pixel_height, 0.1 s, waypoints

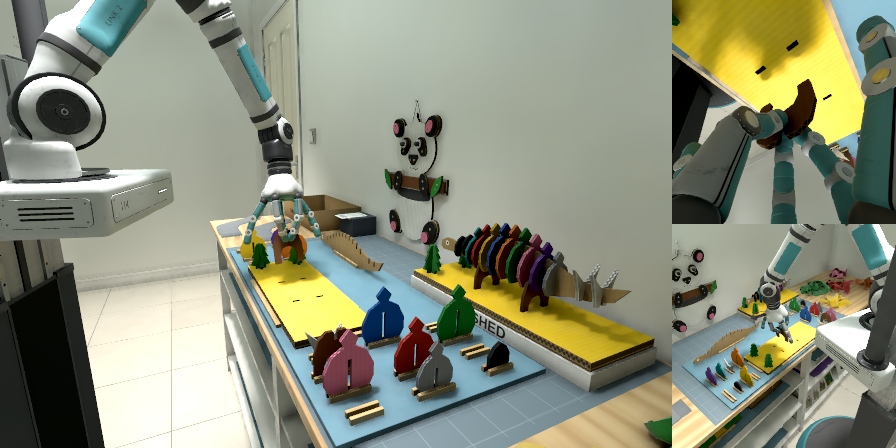R -123 226 860, 10 96 -26, 39 -28 -88, 2, tips 0 -8 147, 89 -29 145, 6 8 146, -6 7 147, -90 -29 145. Base. Camera 371, 0 22 97, 100 1 0

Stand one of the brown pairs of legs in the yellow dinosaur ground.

R303260110492499496508t500522484i500500500m487484487r514482484l500500500 B500500500
